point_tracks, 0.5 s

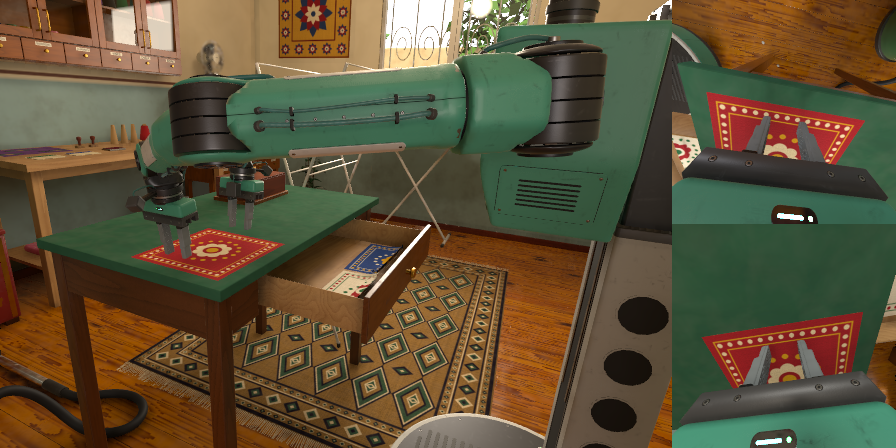R -259 -1 1072, -9 98 19, 91 16 -38, 40. L -350 57 880, 2 91 40, -91 -15 39, 40. Base. Camera 1148, 4 -95 -29
0: (241.0, 178.2, 1.049)
1: (230.0, 220.9, 1.083)
2: (248.2, 224.4, 1.061)
10: (166.4, 198.0, 0.831)
11: (166.5, 246.6, 0.891)
12: (186.9, 251.4, 0.868)
base: (0.000, 0.000, 0.000)

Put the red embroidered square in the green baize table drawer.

0: (241.9, 186.3, 1.061)
1: (231.1, 228.3, 1.095)
2: (249.0, 232.0, 1.072)
10: (166.4, 206.7, 0.840)
11: (166.3, 254.1, 0.901)
12: (186.5, 259.3, 0.877)
